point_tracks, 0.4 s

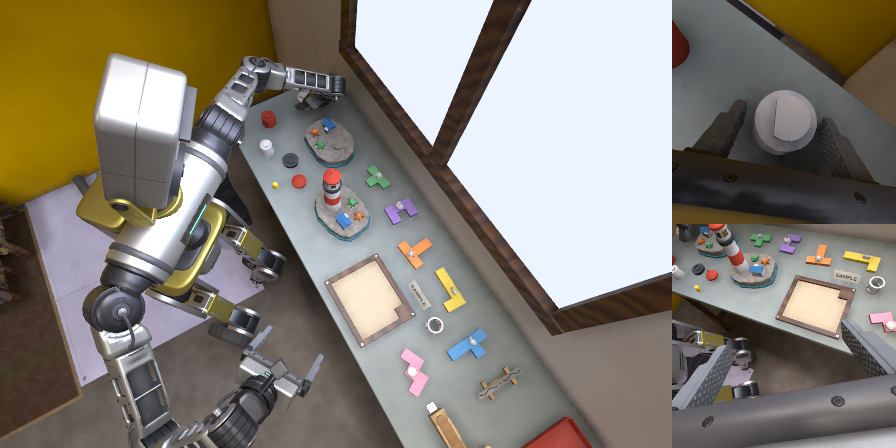R -89 251 778, 34 -34 87, 88 43 -18, 110. L -117 -469 1434, -57 -7 82, 55 -77 32, 73. Base. Camera 1175, 0 -38 -92
0: (261.2, 388.4, 0.673)
1: (264.3, 330.4, 0.789)
2: (319.3, 361.7, 0.766)
10: (321.1, 91.6, 1.336)
11: (310.9, 90.2, 1.449)
12: (296.6, 106.7, 1.419)
base: (0.000, 0.000, 0.000)

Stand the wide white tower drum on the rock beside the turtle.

0: (261.3, 388.6, 0.673)
1: (264.4, 330.6, 0.789)
2: (319.4, 361.9, 0.766)
10: (321.1, 91.6, 1.336)
11: (309.1, 92.3, 1.445)
12: (298.4, 104.5, 1.423)
